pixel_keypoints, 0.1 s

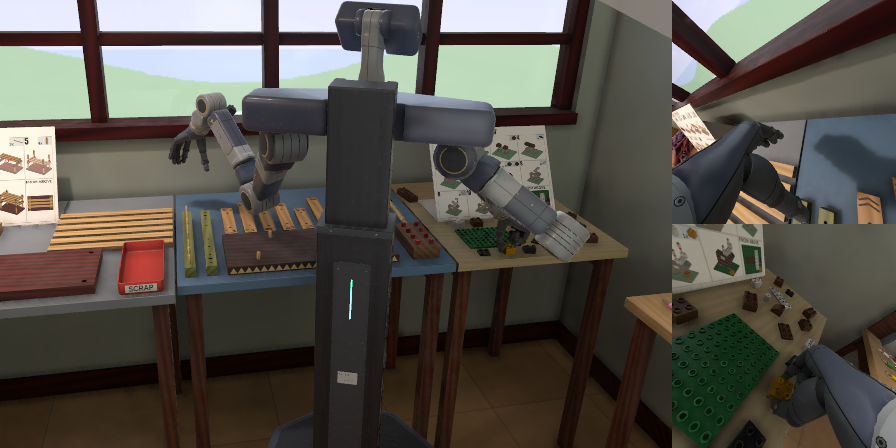R 496 65 1882, -7 88 47, 92 -12 36, 13, tips 15 27 124, 15 68 125, 7 44 67, -10 40 60, -21 40 54. L -443 -188 2027, -3 92 39, 78 27 -57, 96, tips 15 12 123, 21 -106 124, 4 -106 125, -13 -107 122, -28 -104 102. Base. Camera 804, 3 -92 -39

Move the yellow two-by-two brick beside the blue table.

R677470498666525499672524496t502524492i504475492m500500497r500501498l500500499 L356353500 B500500500
